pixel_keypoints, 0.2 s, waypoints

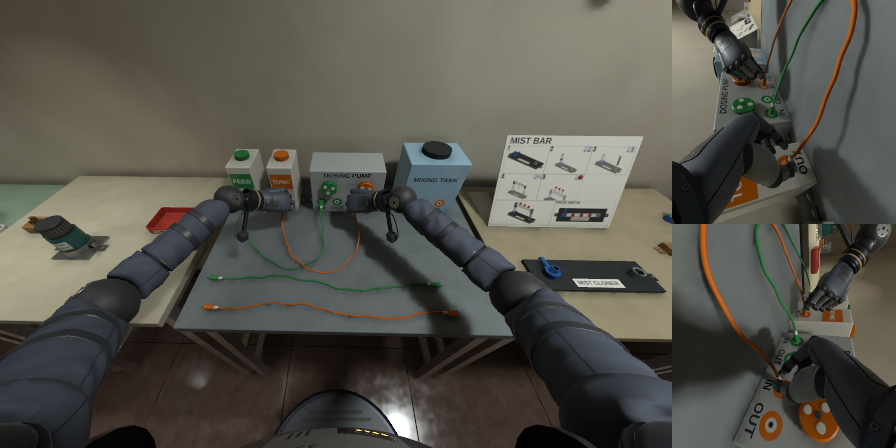R 71 -56 781, 1 -3 100, -100 -1 1, 0, tips 17 38 125, 16 56 126, 7 43 68, -10 41 60, -21 40 55. L -180 -59 783, -4 -3 100, -100 4 -4, 11, tips 15 -28 124, 15 -65 125, 7 -43 74, -10 -40 66, -21 -39 59. Base. Head 0 47. Camera 588, 0 -68 -73

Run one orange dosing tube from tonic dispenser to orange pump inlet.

R522471505522474505516474505t498508497i501493497m500501498r499501498l500501498 L440470502442473501454473502t500501500i500500500m500500500r500500499l500500500 B500500500
